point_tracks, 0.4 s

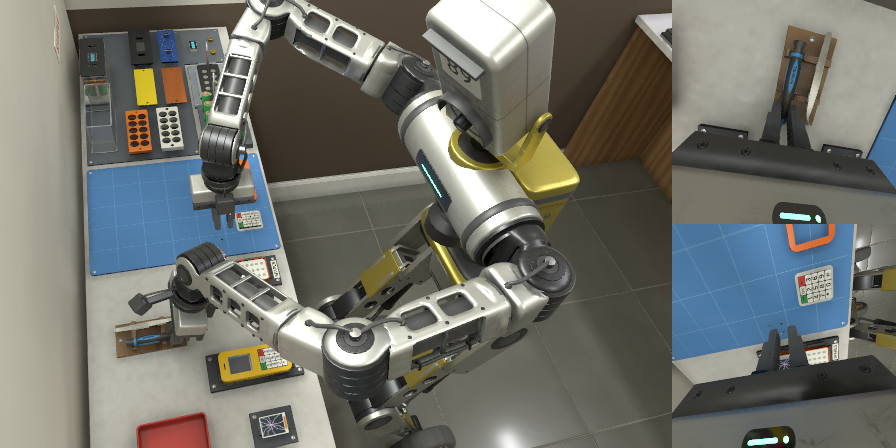R -219 -5 1174, -12 61 78, 96 -14 25, 13. L -282 193 1064, -37 62 69, -25 -78 57, 10. Base. Camera 1006, 12 -61 -78
0: (220.8, 179.7, 1.080)
1: (214.1, 221.8, 1.170)
2: (231.0, 219.5, 1.178)
10: (188.9, 296.2, 0.980)
11: (174.5, 325.0, 1.072)
12: (176.2, 340.1, 1.055)
base: (0.000, 0.000, 0.000)

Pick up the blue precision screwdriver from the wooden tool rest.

0: (220.7, 179.9, 1.080)
1: (214.1, 221.9, 1.170)
2: (231.0, 219.6, 1.179)
10: (188.1, 289.3, 0.964)
11: (173.8, 321.6, 1.053)
12: (174.9, 331.9, 1.041)
